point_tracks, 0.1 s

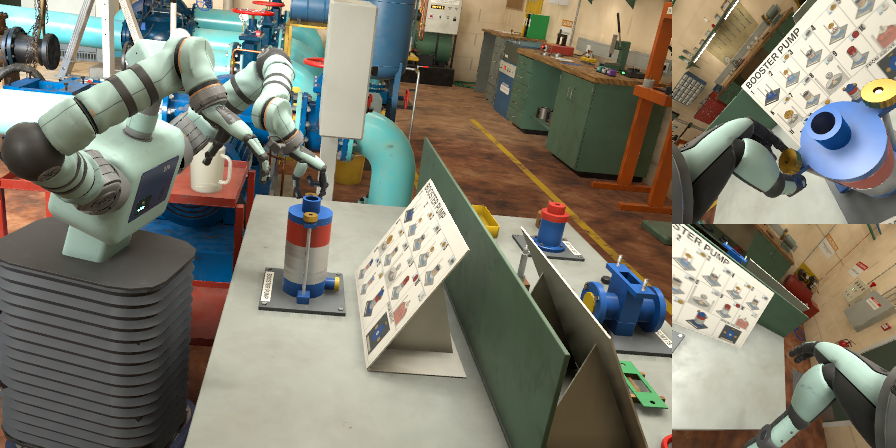R -174 -90 1124, -10 93 36, 88 25 -40, 81, tips 13 -23 96, 18 100 97, 3 101 98. L -60 -67 1481, -10 93 35, -98 -3 -19, 22, tips 13 -15 104, 12 -64 106, 5 -37 62. Base. Camera 690, 10 -93 -36
0: (237.7, 101.7, 1.081)
1: (211.1, 164.4, 1.145)
2: (258.6, 177.2, 1.104)
3: (0.013, -0.023, 0.096)
4: (0.018, 0.100, 0.097)
5: (0.003, 0.101, 0.098)
10: (313.3, 142.2, 1.439)
11: (299.3, 193.1, 1.477)
12: (317.7, 193.9, 1.485)
13: (0.013, -0.015, 0.104)
14: (0.012, -0.064, 0.106)
15: (0.005, -0.037, 0.062)
base: (0.000, 0.000, 0.000)

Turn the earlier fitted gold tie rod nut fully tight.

0: (237.8, 101.8, 1.081)
1: (211.2, 164.5, 1.145)
2: (258.7, 177.3, 1.104)
10: (313.2, 141.6, 1.445)
11: (299.4, 192.3, 1.483)
12: (317.6, 193.0, 1.491)
14: (0.013, -0.063, 0.106)
